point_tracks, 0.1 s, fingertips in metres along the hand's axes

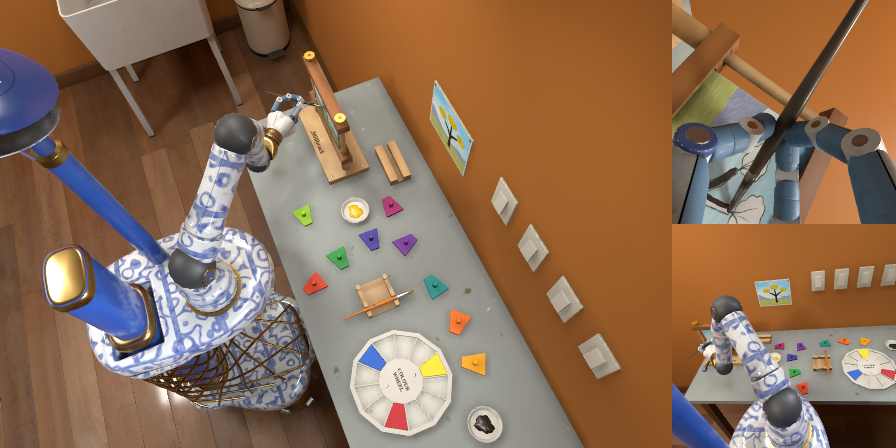R -120 -382 1630, 42 -79 45, -13 -54 -83, 5, tips 0 -15 146, 5 6 142, -5 6 142. Base. Camera 2285, -8 -43 -90
0: (277.8, 126.6, 1.576)
1: (296.7, 102.0, 1.640)
2: (295.1, 96.1, 1.619)
3 thumb: (0.000, -0.015, 0.146)
4 index: (0.005, 0.006, 0.142)
5 middle: (-0.005, 0.006, 0.142)
base: (0.000, 0.000, 0.000)

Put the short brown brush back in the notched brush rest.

0: (278.3, 128.0, 1.581)
1: (297.1, 103.4, 1.645)
2: (295.6, 97.5, 1.625)
3 thumb: (0.000, 0.006, 0.134)
4 index: (-0.011, -0.006, 0.129)
5 middle: (0.011, -0.006, 0.129)
